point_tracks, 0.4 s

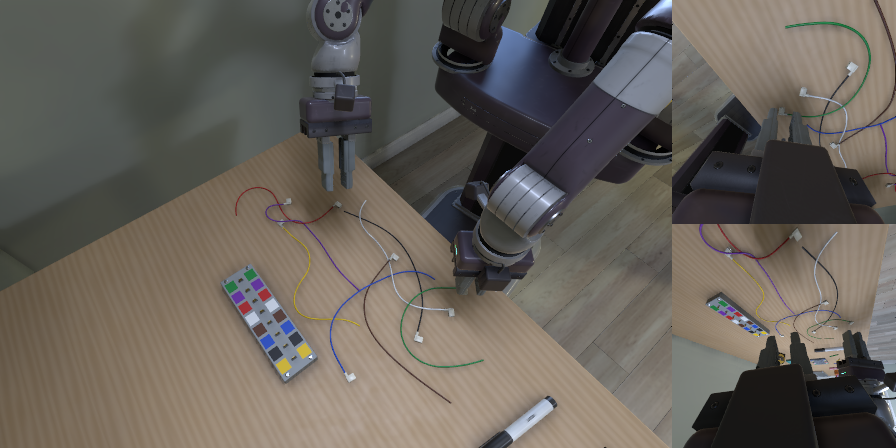R 1 -67 603, 2 91 41, 95 -15 28, 20. L 214 95 621, 1 54 84, -100 -4 4, 20. Camera 1423, -1 -54 -84
0: (334.0, 98.2, 0.554)
1: (323.5, 180.9, 0.597)
2: (348.1, 177.8, 0.609)
10: (494.6, 245.8, 0.520)
11: (457.0, 282.4, 0.622)
12: (482.6, 283.6, 0.620)

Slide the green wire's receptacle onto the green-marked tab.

0: (326.8, 112.9, 0.577)
1: (327.3, 193.3, 0.613)
2: (349.2, 191.8, 0.598)
10: (494.7, 247.2, 0.523)
11: (457.9, 283.5, 0.624)
12: (483.5, 284.4, 0.623)
